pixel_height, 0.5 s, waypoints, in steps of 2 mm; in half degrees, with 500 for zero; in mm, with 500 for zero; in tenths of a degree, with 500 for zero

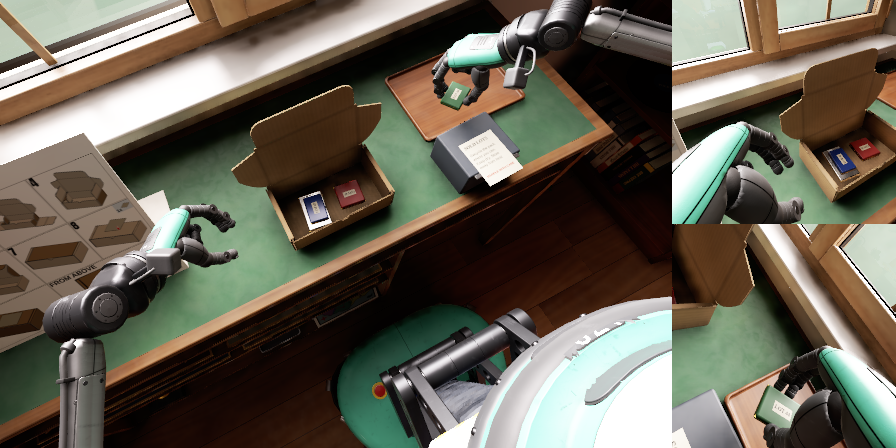R 203 579 490, 0 100 1, -85 0 52, 35, tips 15 20 124, 24 70 125, 6 70 125, -10 42 56, -22 41 51. L -194 531 184, 51 85 16, 29 0 -96, 33, tips 15 -22 124, 24 -71 125, 6 -71 125, -10 -40 66, -21 -40 59. Base. Camera 1476, -4 93 36, 100 5 0

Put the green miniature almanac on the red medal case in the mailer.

R440135455498443499486t502517497i499491498m500491497r500501499l500500500 L226238473500500500499t500500500i500500500m500500500r500500500l500500500 B500500500
